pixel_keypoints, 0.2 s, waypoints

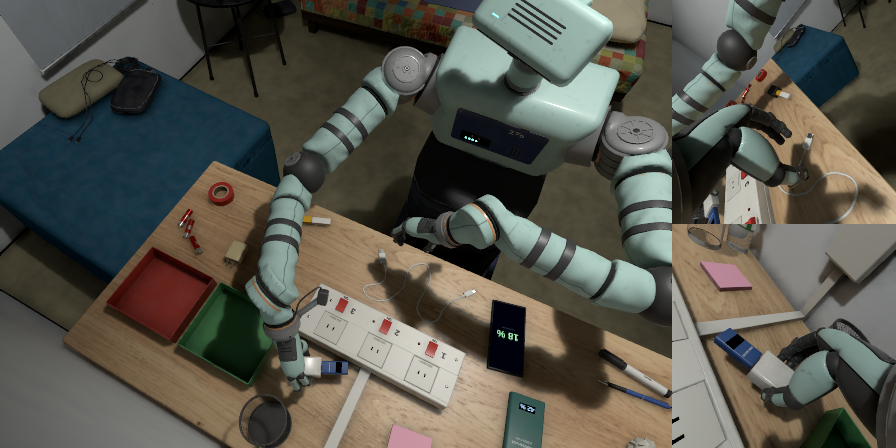R -58 278 807, 20 47 86, 1 88 -48, 30, tips 13 16 105, 20 59 105, 5 59 105. L 165 42 875, 0 51 86, 91 35 -21, 41, tips 13 -13 105, 20 -66 106, 6 -66 105. Camera 881, 0 -51 -86

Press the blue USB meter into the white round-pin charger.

R451700527469703519469731528t502525493i499488497m500488496 L587483500t500500500i501500500m500500500
